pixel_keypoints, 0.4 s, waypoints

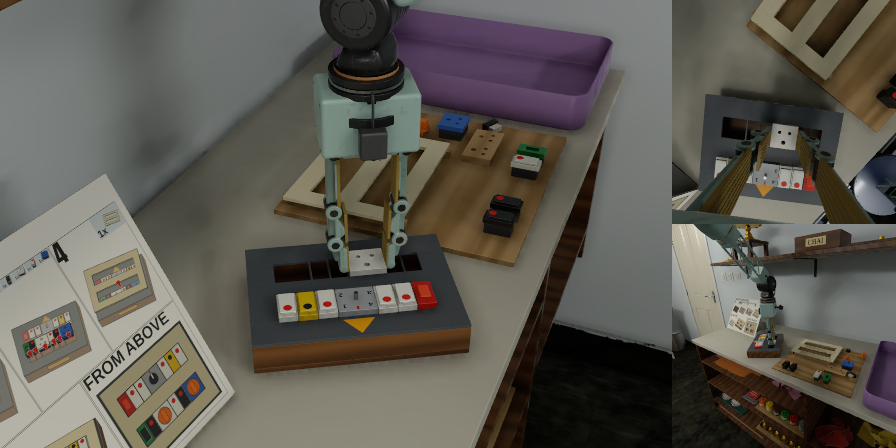R 40 33 1174, 2 83 56, 99 -9 10, 48. Base. Camera 758, -1 -83 -56

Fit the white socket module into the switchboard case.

R529433506506550506550544506 B500501500
